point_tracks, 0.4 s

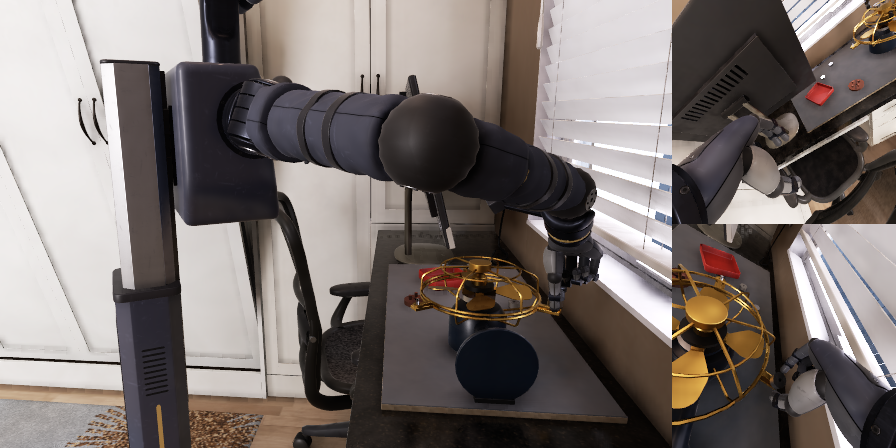R 372 124 795, 2 97 22, 58 -19 80, 19, tips 15 23 125, 15 70 125, 7 44 74, -10 40 66, -21 39 60. L -47 -185 1352, 2 97 23, -100 0 8, 56, tips 15 -11 125, 24 -82 125, 6 -82 125, -10 -40 66, -22 -39 59. Base. Camera 454, -2 -97 -23
0: (563.5, 227.4, 0.768)
1: (554.8, 300.9, 0.779)
2: (559.5, 293.6, 0.810)
3: (0.015, 0.023, 0.125)
4: (0.015, 0.070, 0.125)
5: (0.007, 0.044, 0.074)
6: (-0.010, 0.040, 0.066)
7: (-0.021, 0.039, 0.060)
10: (317.6, 114.9, 1.325)
11: (305.4, 158.2, 1.356)
12: (332.0, 158.0, 1.349)
13: (0.015, -0.011, 0.125)
14: (0.024, -0.082, 0.125)
15: (0.006, -0.082, 0.125)
16: (-0.010, -0.040, 0.066)
17: (-0.022, -0.039, 0.059)
base: (0.000, 0.000, 0.000)

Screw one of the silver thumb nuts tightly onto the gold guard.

0: (563.1, 227.6, 0.769)
1: (561.6, 301.7, 0.777)
2: (551.5, 292.8, 0.815)
3: (0.015, 0.022, 0.125)
7: (-0.021, 0.039, 0.059)
10: (317.6, 115.0, 1.325)
11: (305.4, 158.3, 1.356)
12: (332.0, 158.0, 1.349)
13: (0.015, -0.010, 0.125)
14: (0.024, -0.082, 0.126)
17: (-0.021, -0.039, 0.059)
